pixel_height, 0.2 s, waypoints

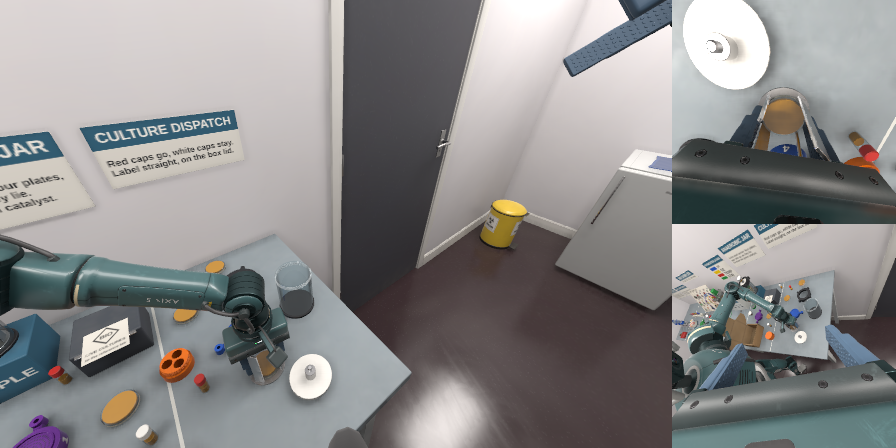R 219 -13 253, -76 62 21, 48 32 82, 110. L -150 538 276, 0 100 0, -88 0 -47, 57. Base. Head 2 34. Camera 566, 0 56 83, 100 0 0

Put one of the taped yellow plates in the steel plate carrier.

L264359029500500500519 B500500500
